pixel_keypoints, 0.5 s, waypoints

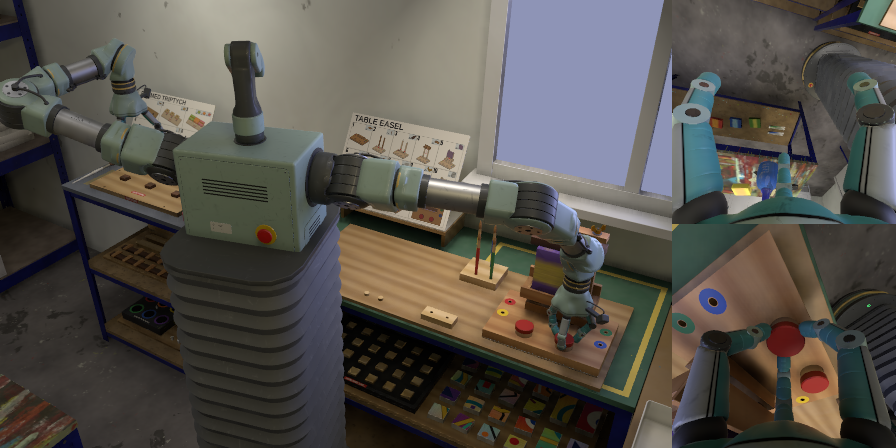R 560 277 1606, 1 87 48, -100 -1 4, 38, tips 0 -25 145, 25 14 146, -25 14 146. L -541 -215 1777, 3 87 50, 98 -11 13, 142, tips 0 82 147, 71 -41 147, -71 -41 147. Base. Camera 1131, -3 -86 -50

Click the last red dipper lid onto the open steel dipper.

R734613503735673503717672503t500524488i470482483m529482483 L291317500331376500269384500 B500500500
